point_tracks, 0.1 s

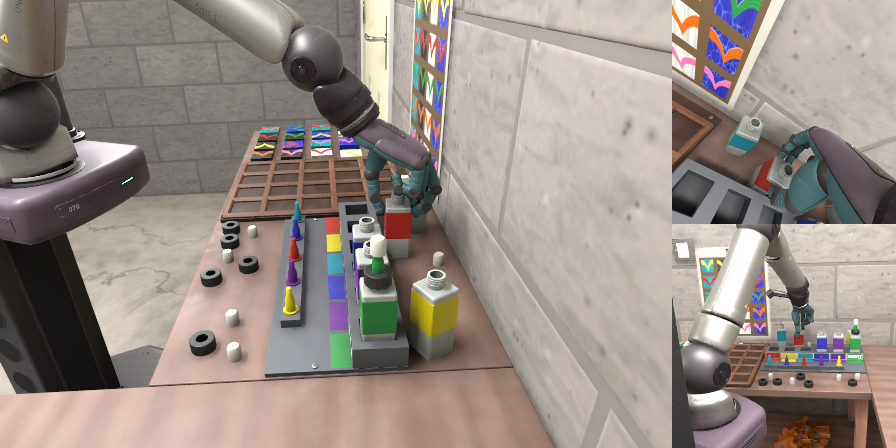R 92 -27 667, 3 88 47, 100 -1 -5, 36, tips 15 20 125, 23 71 125, 6 71 125, -10 40 66, -21 39 59. Base. Camera 370, -4 -88 -47
0: (400.8, 123.1, 0.611)
1: (378.6, 204.5, 0.668)
2: (417.3, 204.1, 0.665)
3: (0.015, 0.020, 0.125)
4: (0.023, 0.071, 0.125)
5: (0.006, 0.071, 0.125)
6: (-0.010, 0.040, 0.066)
7: (-0.021, 0.039, 0.059)
base: (0.000, 0.000, 0.000)

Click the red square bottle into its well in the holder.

0: (400.5, 124.3, 0.612)
1: (384.5, 205.4, 0.669)
2: (410.8, 205.1, 0.667)
3: (0.015, 0.024, 0.125)
4: (0.023, 0.068, 0.125)
5: (0.006, 0.067, 0.125)
